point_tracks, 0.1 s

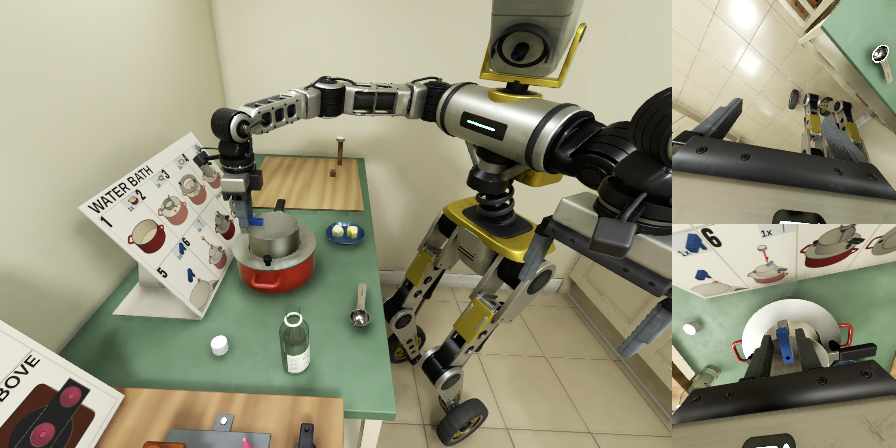R -207 -15 705, -3 84 54, -1 -54 84, 32. L 284 95 364, -3 84 55, -42 -51 75, 110. Base. Camera 530, 3 -84 -55
0: (237.8, 167.8, 0.640)
1: (242.4, 222.7, 0.683)
2: (247.8, 211.0, 0.727)
10: (629.9, 217.6, 0.299)
11: (524.7, 268.9, 0.413)
12: (636.7, 347.1, 0.316)
base: (0.000, 0.000, 0.000)

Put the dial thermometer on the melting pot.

0: (236.8, 158.9, 0.631)
1: (241.6, 215.1, 0.674)
2: (247.1, 203.7, 0.718)
